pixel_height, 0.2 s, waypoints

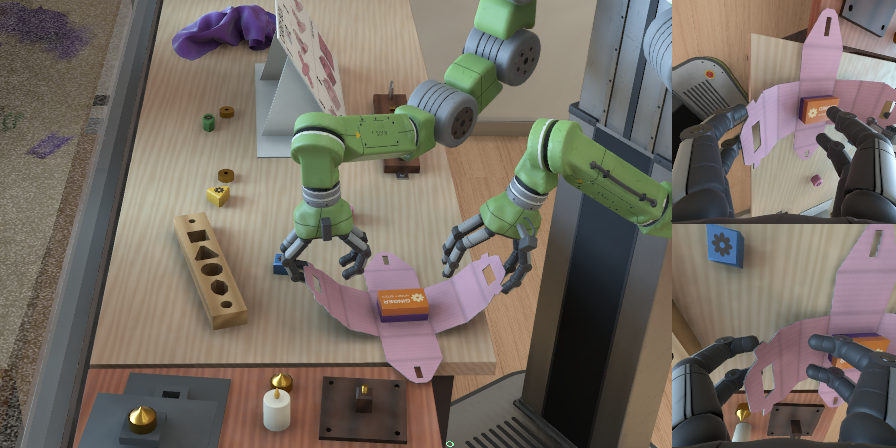R 19 1109 1463, 7 100 -2, 99 -7 14, 48, tips 18 -32 131, 18 32 130, -18 32 131, -18 -32 131. L 263 1073 1437, -37 93 -1, -92 -36 -13, 89, tips 18 56 148, 18 -50 149, -18 -50 149, -18 49 149. Base. Camera 1175, 2 57 82, 100 -3 0

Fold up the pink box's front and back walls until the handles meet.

R337263087496500500499t500500500i500500500m500500500r500500500 L467260124503500499525t500507498i500484498m500486497r500514498 B500500500
